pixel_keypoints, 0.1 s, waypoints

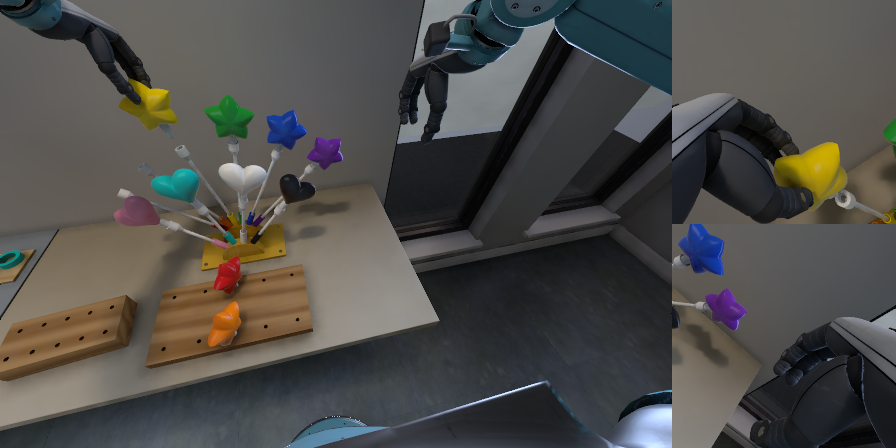R 136 -164 424, 0 67 75, -23 -73 65, 49, tips 15 15 124, 24 79 125, 6 79 125. L -360 -242 462, 18 63 76, 23 72 -65, 30, tips 15 -23 124, 24 -68 125, 6 -68 125. Base. Head -13 48. Camera 627, 0 -67 -74

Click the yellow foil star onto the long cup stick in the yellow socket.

R601222502590369497571337505t500500500i500499500m500500500 L245185522303312529308302508t501484497i499508498m501507498 B500501500 E503499
